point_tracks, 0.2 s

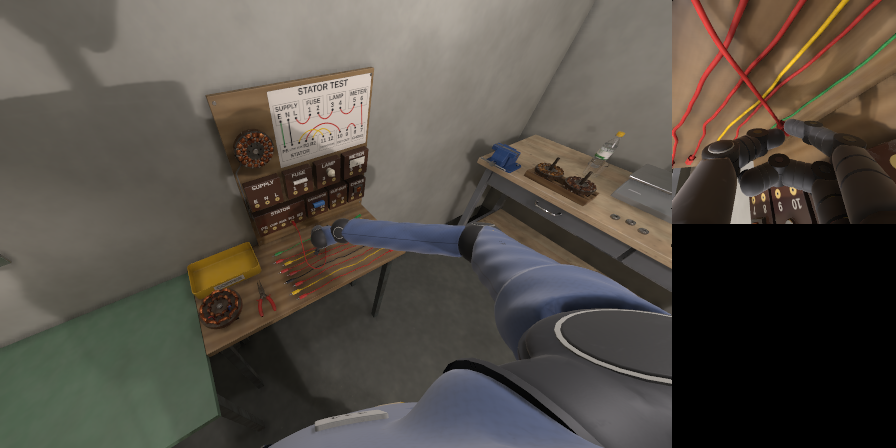R -49 47 1176, 3 -2 100, -90 -44 1, 0, tips 0 -10 173, 15 9 174, -15 -25 119. Base. Head -20 45. Camera 930, 0 -70 -72
0: (322.8, 234.5, 1.056)
1: (326.7, 233.6, 1.176)
2: (322.9, 231.8, 1.176)
3: (0.000, -0.010, 0.173)
4: (0.015, 0.009, 0.174)
5: (-0.015, -0.025, 0.119)
base: (0.000, 0.000, 0.000)
head: (-0.342, 0.792)

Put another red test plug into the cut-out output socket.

0: (330.0, 227.7, 1.040)
1: (330.8, 227.7, 1.161)
2: (326.7, 226.1, 1.159)
3: (0.000, 0.009, 0.161)
4: (0.015, -0.011, 0.164)
5: (-0.015, -0.025, 0.120)
